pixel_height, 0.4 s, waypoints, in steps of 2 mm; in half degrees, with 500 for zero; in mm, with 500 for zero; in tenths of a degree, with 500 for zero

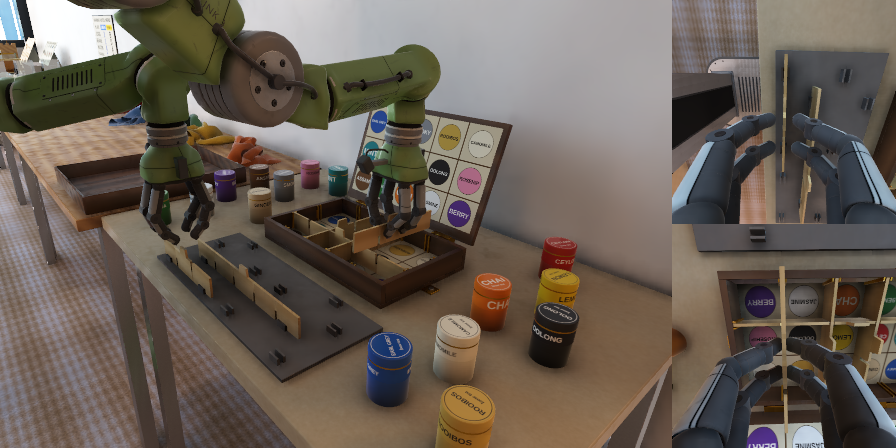R 103 322 746, -5 100 -1, -64 -2 77, 0, tips 18 -6 146, 18 8 146, -18 8 146, -18 -7 146. L -259 320 718, 0 100 0, 77 0 63, 18, tips 19 17 146, 18 -17 147, -18 -17 146, -18 17 146. Base. Camera 1189, 0 39 92, 100 -1 0

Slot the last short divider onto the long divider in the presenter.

R391233427500501500500t500515492i500478488m500478487r500522488 L182247418500500500499t500499500i500501500m500500500r500499500 B500500500
